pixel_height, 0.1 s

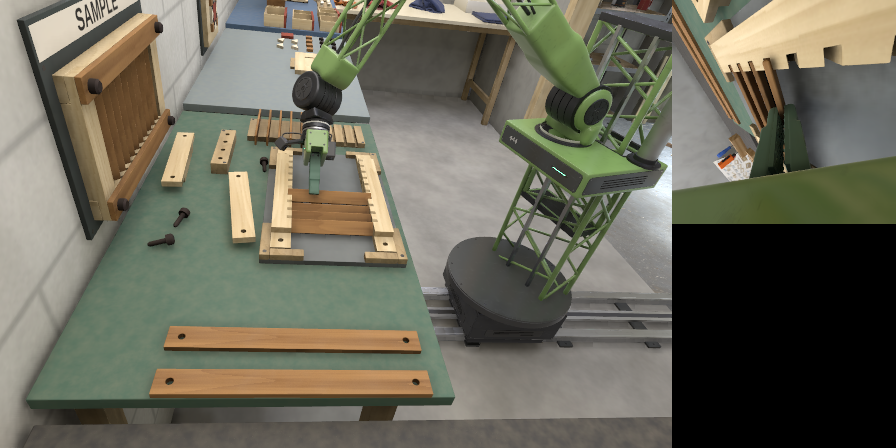R 7 529 795, 5 71 -71, -5 71 70, 5. Base. Camera 564, 6 60 80, 99 -11 0

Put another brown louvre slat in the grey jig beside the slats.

R312202026501500500495 B500500500
